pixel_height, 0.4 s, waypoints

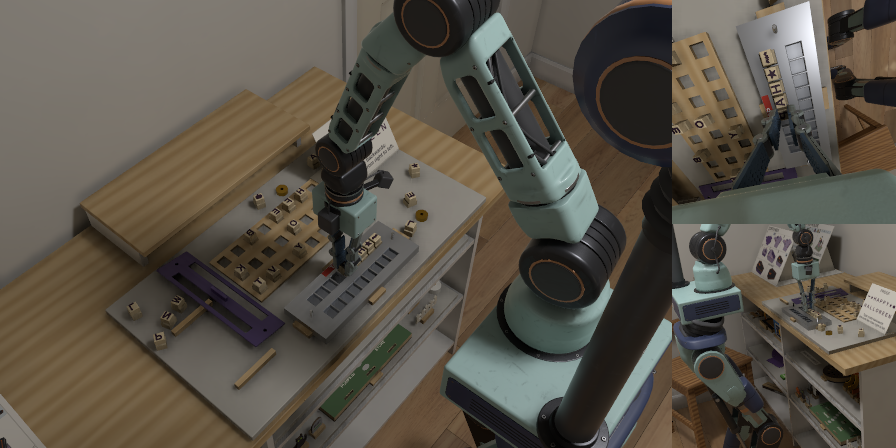R -3 1033 806, 0 100 0, 76 0 -65, 15. Base. Camera 1095, -1 76 66, 100 2 0

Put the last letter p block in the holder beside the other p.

R344260062500500500515 B500500500
